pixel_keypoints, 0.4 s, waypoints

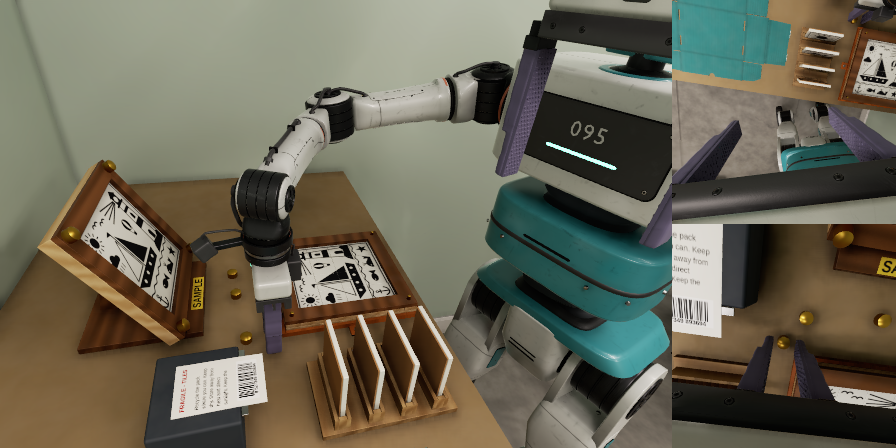R -103 181 640, -5 84 54, -24 -53 81, 31. L 213 -29 353, -5 84 53, -52 -48 71, 128. Base. Camera 1391, 5 -84 -53

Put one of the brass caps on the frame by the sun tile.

R434593515438694514435657513 L795233500 B500500500
